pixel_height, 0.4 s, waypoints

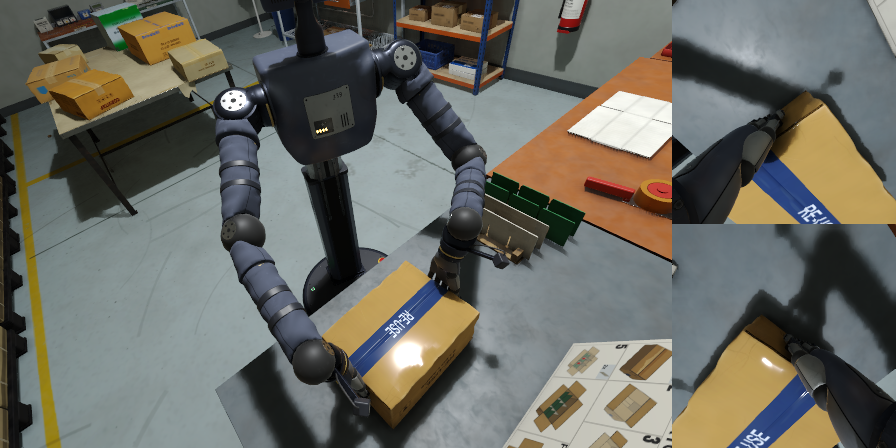R -26 750 306, 65 47 59, -38 88 -29, 29, tips 55 104 74, 27 143 98, 5 154 102, -18 145 98, -40 121 87. L 114 750 427, -67 47 -57, -34 -88 -33, 29, tips 56 -104 74, 26 -143 98, 4 -153 102, -17 -145 98, -40 -123 86. Base. Camera 862, -11 71 70, 99 15 0

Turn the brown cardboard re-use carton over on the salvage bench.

R372347137487503488499t500500500i500502495r500500500l500503496 L425296138486503489500t500500500i501498497m500500500r500500500l499499499 B500500500
